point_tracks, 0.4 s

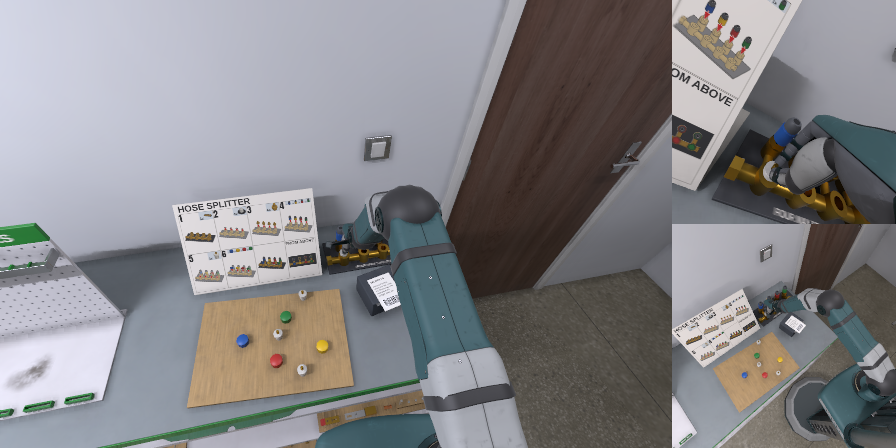R 29 83 1090, -15 66 73, 2 -74 67, 0, tips 15 37 124, 17 55 125, 6 44 69. Base. Camera 928, 0 -69 -72
0: (350.4, 223.9, 1.003)
1: (343.7, 250.0, 1.084)
2: (343.7, 245.3, 1.097)
3: (0.015, 0.037, 0.124)
4: (0.017, 0.055, 0.125)
5: (0.006, 0.044, 0.069)
base: (0.000, 0.000, 0.000)

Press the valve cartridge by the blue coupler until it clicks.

0: (350.2, 229.3, 1.018)
1: (343.6, 254.7, 1.099)
2: (343.5, 250.0, 1.113)
4: (0.016, 0.054, 0.125)
5: (0.006, 0.044, 0.068)
